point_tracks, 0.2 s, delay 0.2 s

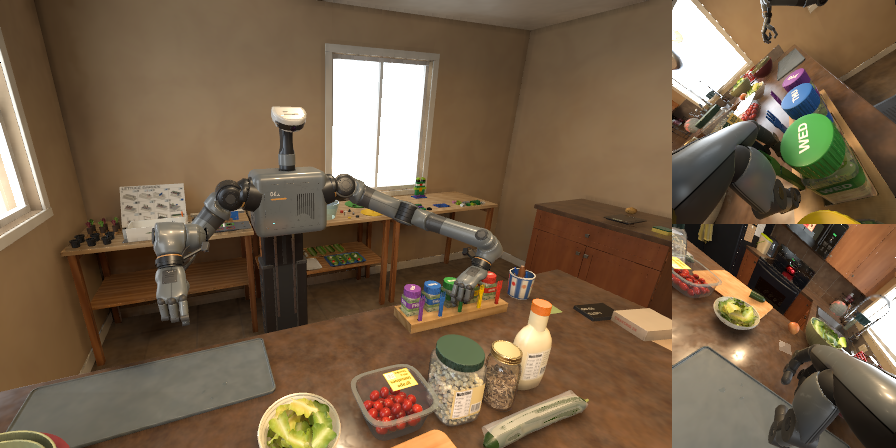R -391 244 829, 0 95 32, 34 30 -89, 16, tips 18 24 108, 26 69 109, 6 43 75, -13 41 67. L 446 278 1154, -6 97 24, 79 -10 60, 21, tips 17 -20 123, 26 -72 125, 6 -44 74, -13 -41 66. Base. Camera 701, 1 -95 -32
0: (174.6, 276.5, 0.790)
1: (182.6, 314.6, 0.844)
2: (181.5, 322.4, 0.813)
3: (0.018, 0.024, 0.108)
4: (0.026, 0.069, 0.109)
5: (0.006, 0.043, 0.075)
6: (-0.013, 0.041, 0.067)
10: (465.5, 269.6, 1.126)
11: (463.4, 299.7, 1.166)
12: (457.0, 302.5, 1.142)
13: (0.017, -0.020, 0.123)
14: (0.026, -0.072, 0.125)
15: (0.006, -0.044, 0.074)
16: (-0.013, -0.041, 0.066)
base: (0.000, 0.000, 0.000)

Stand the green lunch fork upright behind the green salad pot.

6: (-0.013, 0.041, 0.066)
10: (467.5, 261.0, 1.117)
11: (465.3, 291.7, 1.157)
12: (458.8, 294.3, 1.133)
15: (0.006, -0.044, 0.075)
